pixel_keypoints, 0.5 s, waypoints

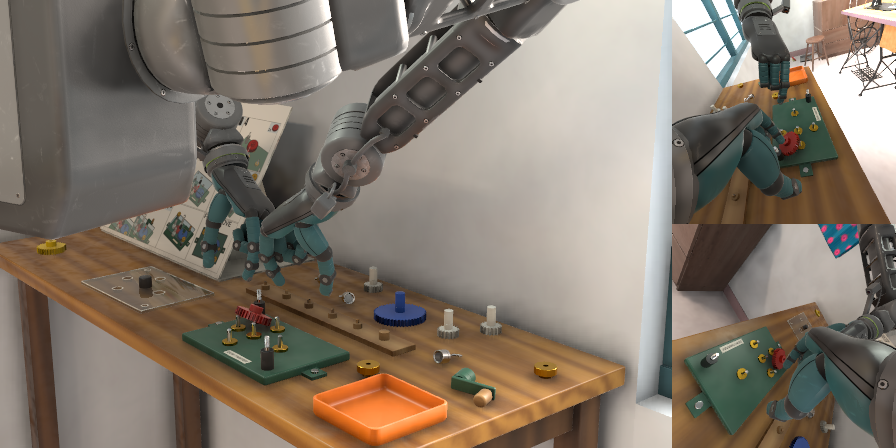R -44 72 1270, 15 87 48, -85 -13 51, 36, tips 15 12 124, 15 82 125, 6 43 74, -10 40 66. L -147 56 1387, -22 97 3, -78 -20 59, 39, tips 15 -9 124, 15 -84 126, 6 -43 74, -10 -41 66. Base. Camera 1278, -1 -97 -24

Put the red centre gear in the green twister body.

R448459500483589500447578500t500500500i500500500m500500500r500500500 L455472485416587488432602480t500500500i500500500m500501499r500500500 B500500500
